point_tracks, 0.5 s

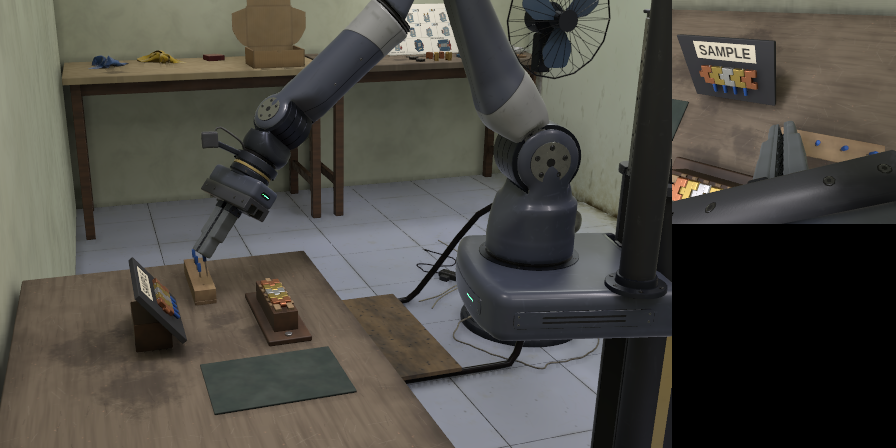R -194 35 1173, -51 85 -14, -67 -29 68, 4. Camera 490, 0 -95 -32
0: (246.4, 178.0, 1.189)
1: (208.7, 248.8, 1.164)
2: (199.7, 243.8, 1.181)

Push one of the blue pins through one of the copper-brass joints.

0: (256.4, 166.0, 1.149)
1: (244.5, 247.3, 1.161)
2: (230.6, 243.7, 1.161)
